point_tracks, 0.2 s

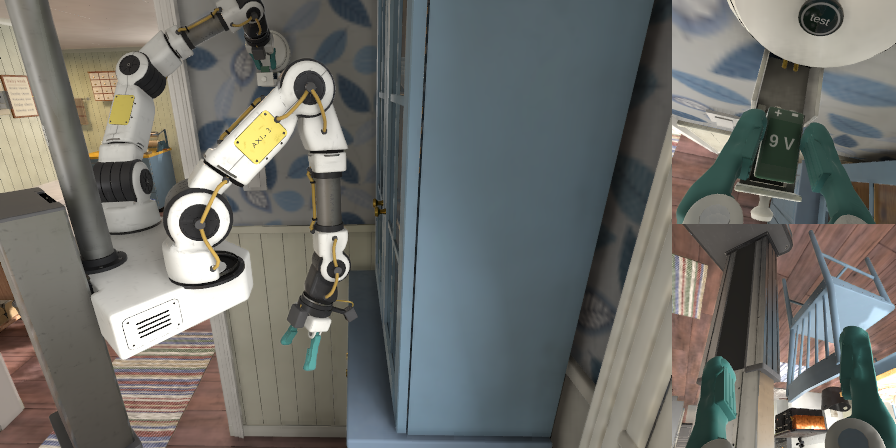R -76 254 730, -34 93 13, 60 33 -73, 72. L -207 -473 1080, 4 33 94, 100 -2 -4, 24. Camera 653, -3 -94 -35
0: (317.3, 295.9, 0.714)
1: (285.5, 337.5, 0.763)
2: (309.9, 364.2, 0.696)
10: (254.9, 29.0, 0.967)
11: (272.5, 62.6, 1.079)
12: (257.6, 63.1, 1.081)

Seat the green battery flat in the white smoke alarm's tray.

0: (317.2, 296.0, 0.713)
1: (285.4, 337.5, 0.763)
2: (309.8, 364.3, 0.696)
10: (255.0, 33.7, 0.970)
11: (270.5, 66.8, 1.082)
12: (259.7, 67.2, 1.083)
